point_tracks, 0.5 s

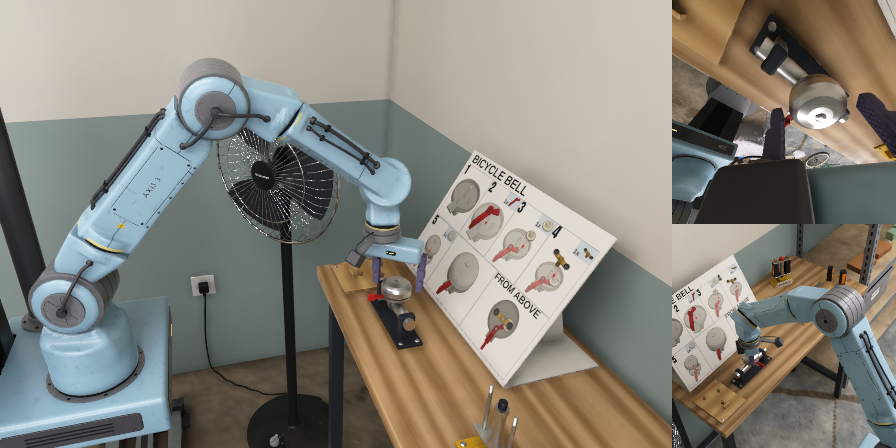R 84 101 1011, -1 89 46, 93 17 -33, 72. Camera 642, 1 -89 -45
0: (381.6, 220.0, 0.956)
1: (356.1, 270.8, 1.026)
2: (401.9, 280.7, 0.996)

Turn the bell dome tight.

0: (386.6, 228.6, 0.926)
1: (364.3, 294.2, 0.954)
2: (400.4, 277.4, 1.006)
